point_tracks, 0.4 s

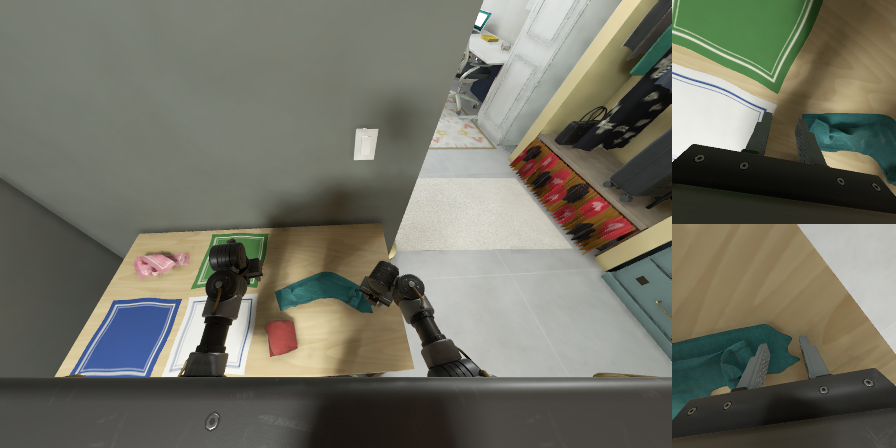R 137 282 828, -1 60 80, 87 40 -29, 42. L -291 191 775, -3 50 87, 97 -18 14, 33. Base. Head 0 52. Camera 1632, 0 -61 -79
0: (377.4, 287.2, 0.733)
1: (364.5, 295.2, 0.837)
2: (379.9, 303.6, 0.819)
10: (238.9, 266.9, 0.671)
11: (258.6, 276.7, 0.779)
12: (242.8, 280.0, 0.771)
base: (0.000, 0.000, 0.000)
head: (0.000, 0.909)

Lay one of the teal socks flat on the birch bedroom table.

0: (376.6, 288.8, 0.741)
1: (364.8, 296.9, 0.845)
2: (378.3, 304.5, 0.829)
10: (238.9, 267.0, 0.671)
11: (258.6, 276.8, 0.778)
12: (242.8, 280.1, 0.771)
base: (0.000, 0.000, 0.001)
